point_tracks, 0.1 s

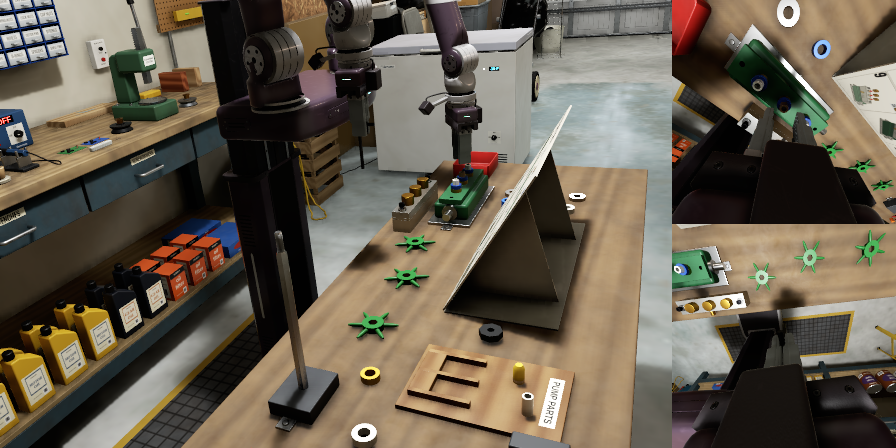R 49 -187 1165, 11 91 41, -38 42 -83, 5. L 300 -162 1407, 11 91 41, 13 39 -91, 30. Base. Camera 1385, -11 -91 -40
0: (354.1, 66.2, 1.116)
1: (362.0, 126.1, 1.176)
2: (357.7, 129.8, 1.155)
10: (459.8, 105.2, 1.358)
11: (464.3, 158.1, 1.384)
12: (457.6, 152.1, 1.430)
base: (0.000, 0.000, 0.000)

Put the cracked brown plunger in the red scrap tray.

0: (354.1, 66.1, 1.116)
1: (361.5, 126.4, 1.173)
2: (358.1, 129.3, 1.157)
10: (459.5, 112.8, 1.366)
11: (464.0, 165.3, 1.392)
12: (457.3, 159.0, 1.437)
